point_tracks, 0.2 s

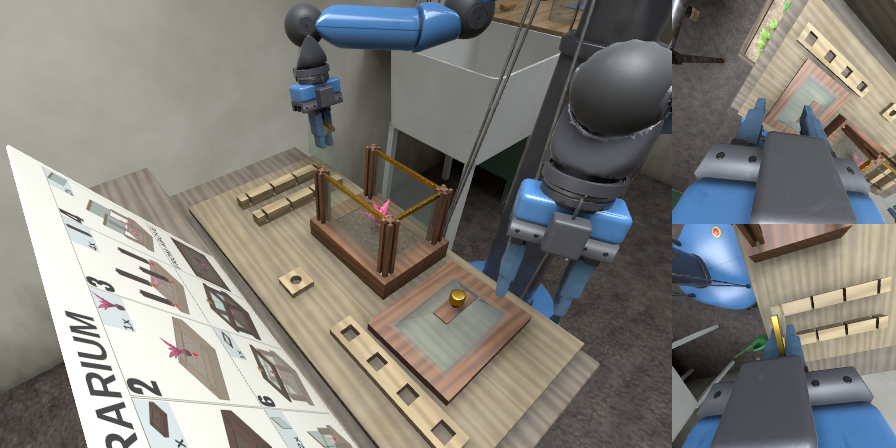R -26 -180 824, 15 86 49, -82 38 -43, 9. L 224 77 436, -7 85 52, -90 -28 34, 51. Base. Camera 540, -2 -75 -67
0: (313.2, 81.9, 0.765)
1: (328.3, 137.8, 0.830)
2: (317.3, 141.7, 0.818)
10: (572.5, 197.5, 0.373)
11: (498.7, 280.2, 0.448)
12: (565.5, 301.2, 0.424)
base: (0.000, 0.000, 0.000)

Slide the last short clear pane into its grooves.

0: (314.4, 64.1, 0.744)
1: (326.2, 124.4, 0.805)
2: (317.6, 126.4, 0.798)
10: (572.8, 197.2, 0.373)
11: (498.9, 279.9, 0.448)
12: (565.7, 300.9, 0.424)
